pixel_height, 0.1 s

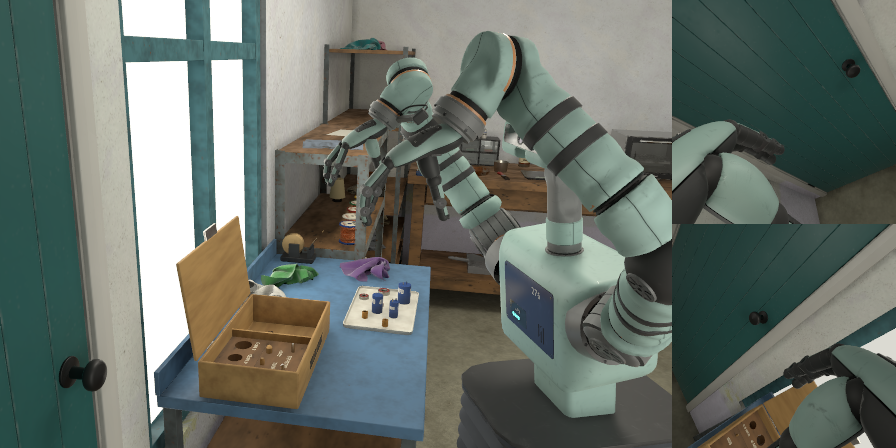R 45 229 1071, 1 100 -1, -98 1 -18, 81, tips 13 -10 103, 18 89 104, 3 90 105. L 91 189 694, 0 100 0, 98 0 19, 81, tips 13 10 103, 18 -89 104, 3 -90 105. Base. Camera 758, 1 28 96, 100 -3 0

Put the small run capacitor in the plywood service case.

R355185518493505493500 L405214568500500500500 B500500500
